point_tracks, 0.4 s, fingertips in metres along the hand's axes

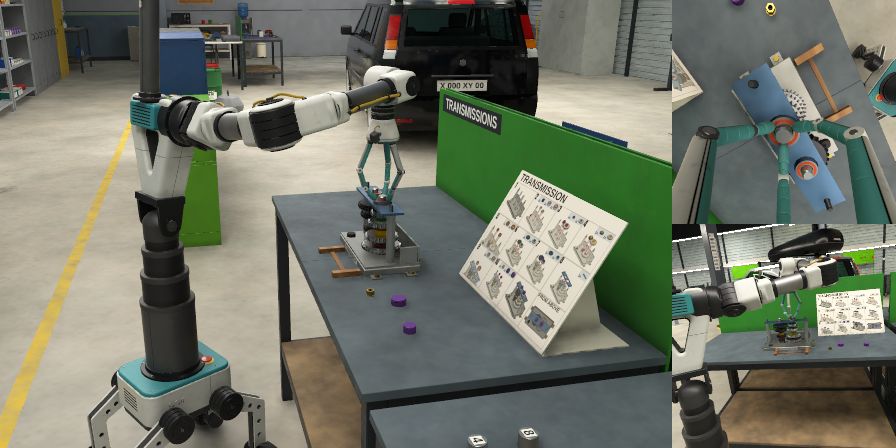R 120 -72 1750, 1 95 32, -67 -23 71, 28, tips 0 -21 199, 18 9 198, -17 9 198. Base. Camera 665, 0 -95 -32
0: (381.7, 149.6, 1.712)
1: (388.0, 196.9, 1.733)
2: (374.7, 193.2, 1.767)
3 thumb: (0.000, -0.021, 0.199)
4 index: (0.018, 0.009, 0.198)
5 middle: (-0.017, 0.009, 0.198)
base: (0.000, 0.000, 0.000)

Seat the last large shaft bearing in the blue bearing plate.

0: (383.8, 145.6, 1.708)
1: (390.0, 193.2, 1.729)
2: (375.6, 189.3, 1.764)
3 thumb: (0.000, -0.022, 0.200)
4 index: (0.018, 0.010, 0.199)
5 middle: (-0.017, 0.010, 0.199)
